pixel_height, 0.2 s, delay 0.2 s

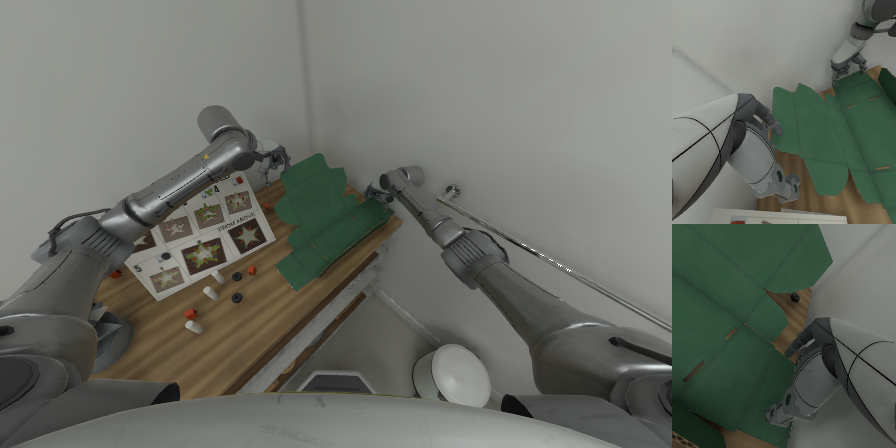R 166 687 658, 4 100 4, -67 0 74, 54, tips 11 3 134, 16 99 135, 7 47 79, -11 44 70. L -182 457 557, 0 100 1, -50 1 -86, 41, tips 13 -11 130, 16 -90 131, 7 -47 80, -11 -44 71. Base. Head 2 51. Camera 729, 0 78 63, 100 0 0

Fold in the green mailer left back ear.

R368201099497473502499t500500500i500500500m500500501r500499501 L273202241504496496501t500500500i500500500m500500500r500500500 B500500500 E500499
